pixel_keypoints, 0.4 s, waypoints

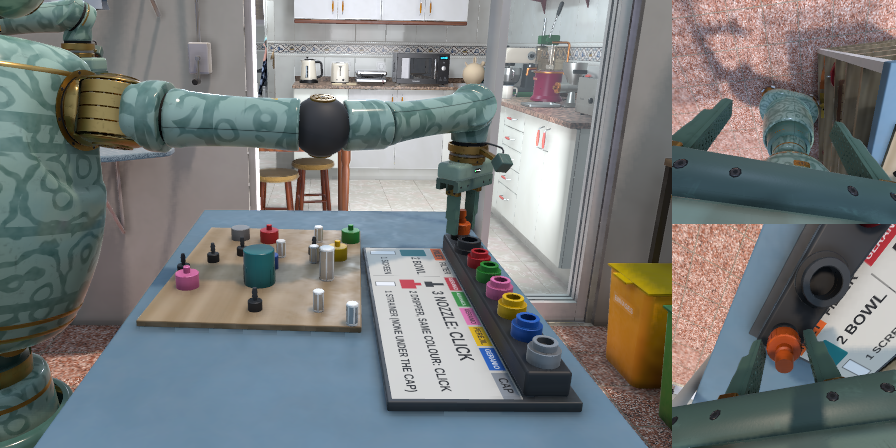R 231 2 1066, -2 95 30, -72 20 -67, 43. L -576 -257 1327, -1 96 29, 95 11 -30, 110. Base. Camera 384, 1 -96 -30

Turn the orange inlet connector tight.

R629405500618492508628507491 L245251500 B500500500
